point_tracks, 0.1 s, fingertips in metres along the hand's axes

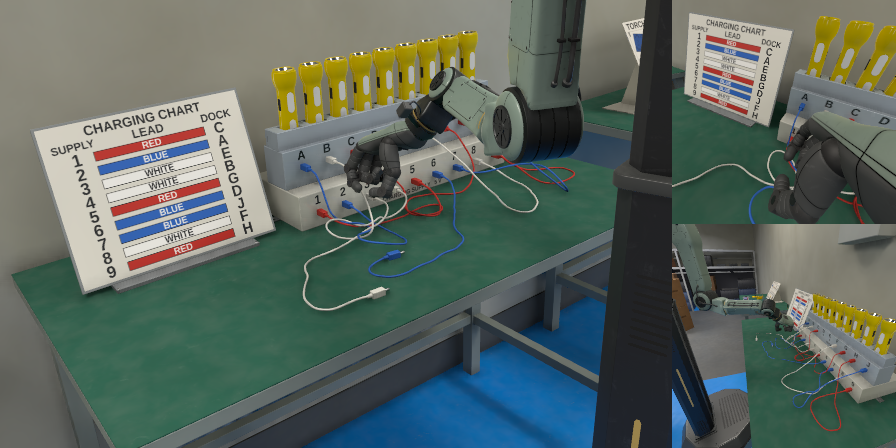R 57 -55 1347, -27 95 13, -63 -28 72, 12, tips 22 34 129, 23 78 131, 8 52 89, -13 48 79. Base. Camera 599, -7 -91 -40
0: (381.2, 135.3, 1.331)
1: (369.5, 197.0, 1.335)
2: (358.5, 192.9, 1.358)
3 thumb: (0.022, 0.034, 0.129)
4 index: (0.023, 0.078, 0.131)
5 middle: (0.008, 0.052, 0.089)
6 ring: (-0.013, 0.048, 0.079)
base: (0.000, 0.000, 0.000)

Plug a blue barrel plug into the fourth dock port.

0: (375.5, 137.8, 1.336)
1: (372.7, 200.2, 1.332)
2: (358.3, 197.9, 1.348)
